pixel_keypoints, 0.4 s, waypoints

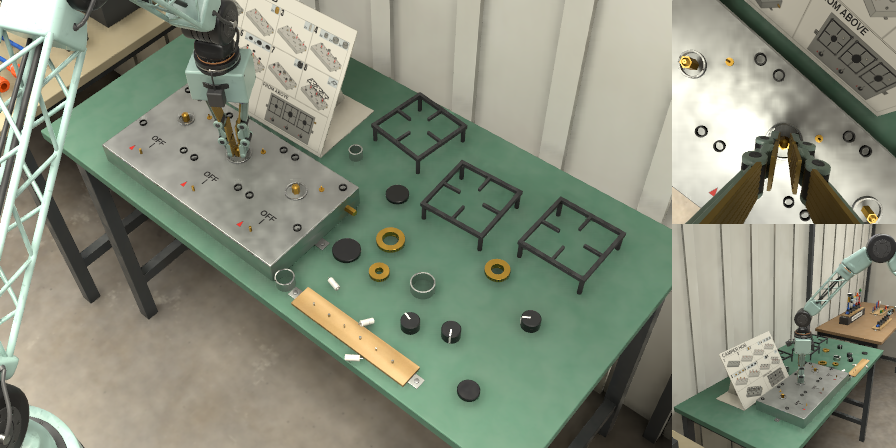R -216 -172 1898, 6 63 78, 99 9 -15, 13. Camera 1435, -6 -63 -78

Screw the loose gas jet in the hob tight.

R392320500390379500410382499
